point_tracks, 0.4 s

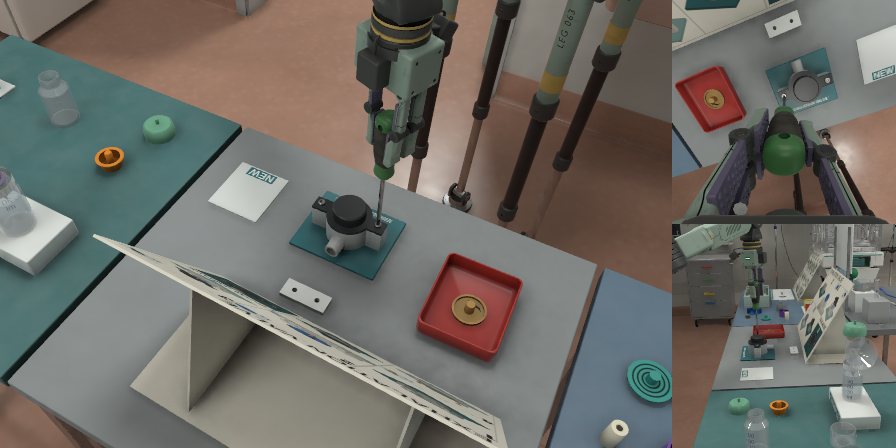R 63 -106 755, -3 65 76, -66 -59 47, 31. Camera 734, 2 -63 -77
0: (396.8, 53.5, 0.664)
1: (401.0, 148.1, 0.743)
2: (372.2, 126.7, 0.767)

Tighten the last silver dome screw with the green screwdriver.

0: (397.9, 58.1, 0.664)
1: (383.8, 151.0, 0.744)
2: (390.4, 128.7, 0.770)
